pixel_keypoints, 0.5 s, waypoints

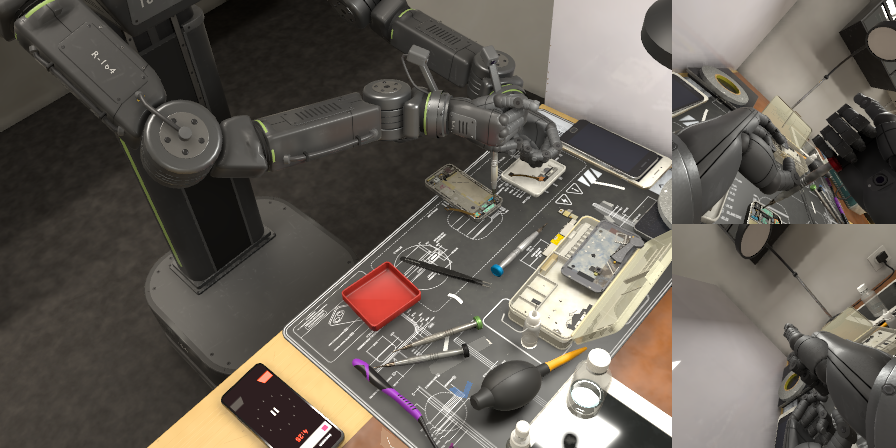R 267 -162 895, 94 -31 17, 33 63 -70, 0, tips 45 84 65, 19 39 47, 4 37 44, -10 35 40, -24 38 53. L 259 -92 939, -43 72 -55, -90 -26 36, 12, tips 14 -22 90, 14 -57 92, 5 -37 63, -8 -34 55, -18 -32 50. Base. Camera 763, -11 -65 -75

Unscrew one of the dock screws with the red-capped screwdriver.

R617356500694312500702323500t500500500i500502499m500502499r500501498l500501499 L698347482685432469709434474t500501500m500500500r500500500l500500499 B500500500
